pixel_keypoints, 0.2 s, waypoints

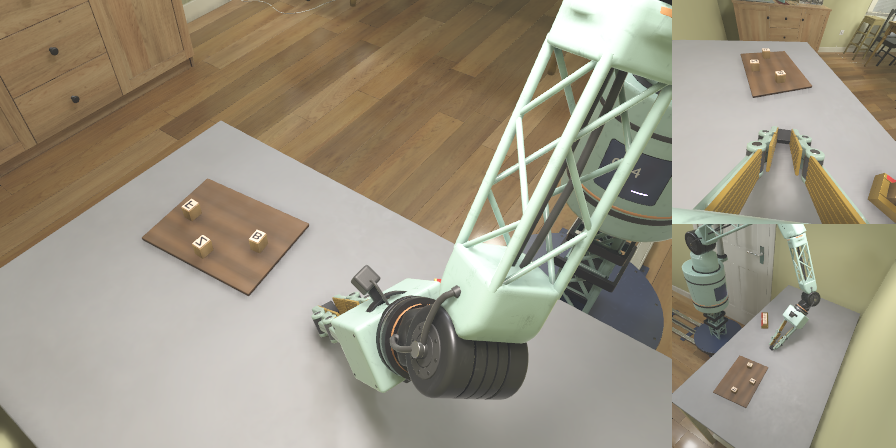R -2 134 823, -36 4 93, 84 -41 35, 25. Base. Camera 730, -2 -67 -74

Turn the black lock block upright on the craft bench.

R529631478488625484506610479 B500500500
